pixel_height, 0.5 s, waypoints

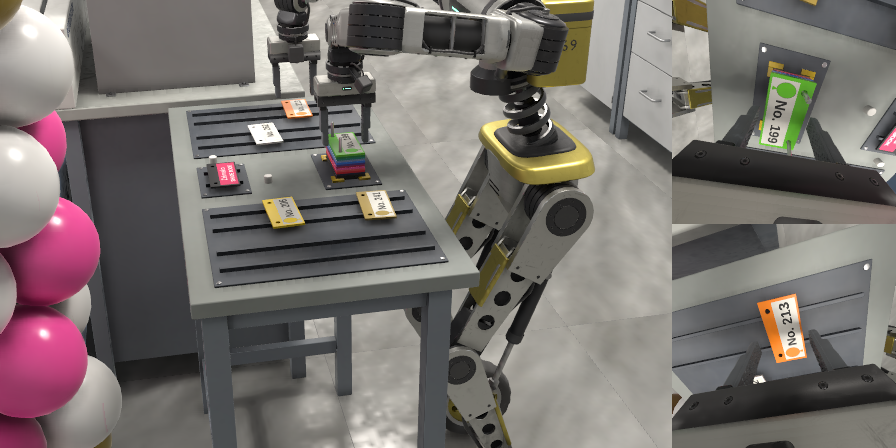R -101 711 2044, 0 100 0, 98 0 18, 67. L 8 697 1729, 0 100 0, -98 0 -19, 67. Base. Camera 765, -1 46 89, 100 1 0

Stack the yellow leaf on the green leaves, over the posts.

R294089053500500500500 L323132104500498500500 B500500500
